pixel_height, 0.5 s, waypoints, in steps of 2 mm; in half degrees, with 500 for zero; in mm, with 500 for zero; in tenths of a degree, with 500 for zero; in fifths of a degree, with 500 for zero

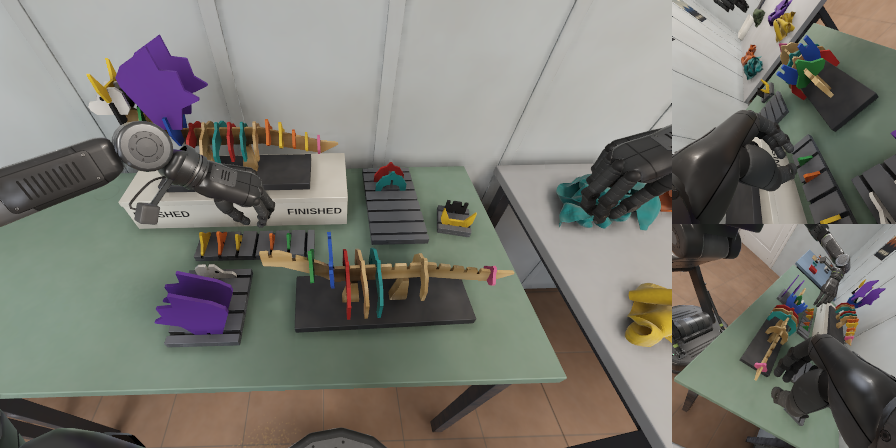R 405 335 324, -5 100 -1, -100 -5 -5, 13, tips 15 33 124, 24 61 126, 6 61 125, -10 40 66, -22 39 60. L -165 441 409, 6 98 21, -100 6 -2, 13, tips 15 -33 125, 23 -61 125, 6 -60 125, -10 -40 66, -21 -39 59. Base. Head 14 46. Camera 1402, 0 74 67, 100 1 0

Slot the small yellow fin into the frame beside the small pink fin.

R606211534500500500501t500500500r500500500l500500500 L232225442516501501499t500500500i500500500m500500500r500500500l500500500 B500500500
